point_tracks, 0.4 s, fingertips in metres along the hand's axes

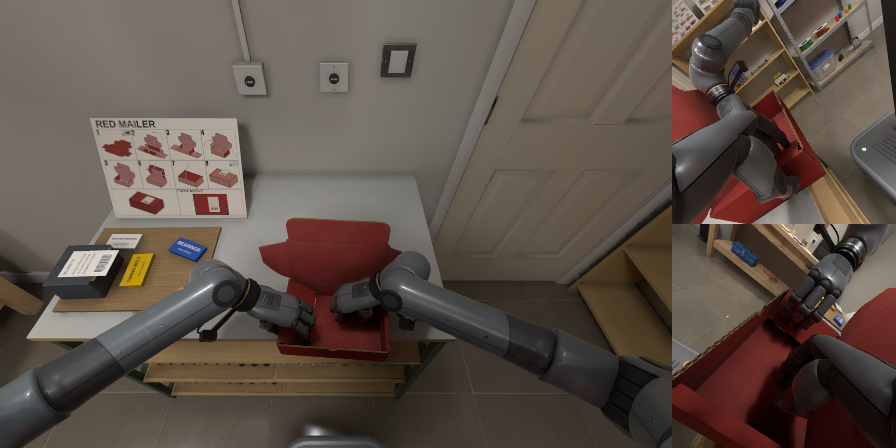R 37 229 720, 0 65 76, -100 -5 4, 15, tips 16 31 123, 25 62 125, 6 63 124, -14 62 121. L -103 240 666, 12 65 75, -99 2 13, 43, tips 17 -18 123, 26 -76 124, 6 -78 124, -15 -74 121. Base. Head 0 50. Camera 1517, 0 -65 -76
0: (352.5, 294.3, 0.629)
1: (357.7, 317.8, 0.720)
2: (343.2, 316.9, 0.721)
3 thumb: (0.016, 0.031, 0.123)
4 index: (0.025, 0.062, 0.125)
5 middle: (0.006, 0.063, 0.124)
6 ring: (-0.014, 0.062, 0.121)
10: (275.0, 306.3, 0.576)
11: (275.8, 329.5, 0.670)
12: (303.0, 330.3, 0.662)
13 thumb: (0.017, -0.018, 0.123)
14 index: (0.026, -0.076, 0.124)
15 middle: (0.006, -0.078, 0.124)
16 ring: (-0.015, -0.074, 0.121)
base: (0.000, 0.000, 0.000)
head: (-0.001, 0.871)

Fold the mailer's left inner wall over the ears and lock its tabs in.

0: (353.4, 297.3, 0.638)
1: (358.9, 320.4, 0.728)
2: (343.7, 319.5, 0.729)
3 thumb: (0.017, 0.030, 0.124)
4 index: (0.025, 0.065, 0.126)
10: (279.0, 307.4, 0.582)
11: (279.1, 330.1, 0.674)
12: (298.0, 331.2, 0.671)
13 thumb: (0.018, -0.023, 0.123)
14 index: (0.026, -0.072, 0.124)
15 middle: (0.006, -0.074, 0.124)
16 ring: (-0.015, -0.071, 0.121)
head: (-0.003, 0.870)
